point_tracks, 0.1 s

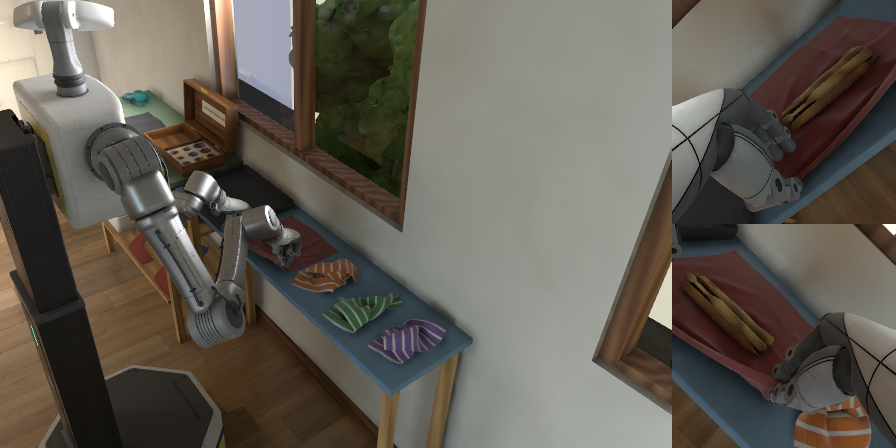R -152 111 1792, -3 83 56, 62 -42 66, 0, tips 17 44 135, 26 55 136, 7 52 136, -11 47 60. L -302 34 1928, -2 82 57, -85 29 -45, 29, tips 15 -28 134, 26 -73 135, 7 -73 135, -11 -43 71. Base. Camera 1137, 3 -83 -56
0: (283.1, 227.0, 1.725)
1: (281.5, 261.9, 1.785)
2: (286.0, 258.8, 1.798)
3: (0.017, 0.044, 0.135)
4: (0.026, 0.055, 0.136)
5: (0.007, 0.052, 0.136)
6: (-0.011, 0.047, 0.060)
10: (237.9, 201.9, 1.860)
11: (233.6, 235.8, 1.918)
12: (247.5, 231.3, 1.939)
13: (0.015, -0.028, 0.134)
14: (0.026, -0.073, 0.135)
15: (0.007, -0.073, 0.135)
16: (-0.011, -0.043, 0.071)
base: (0.000, 0.000, 0.000)

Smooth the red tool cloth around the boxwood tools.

3: (0.019, 0.058, 0.131)
4: (0.024, 0.047, 0.133)
5: (0.007, 0.046, 0.133)
10: (238.1, 204.0, 1.864)
11: (233.7, 237.8, 1.921)
12: (247.6, 233.3, 1.943)
14: (0.027, -0.074, 0.136)
16: (-0.011, -0.044, 0.071)
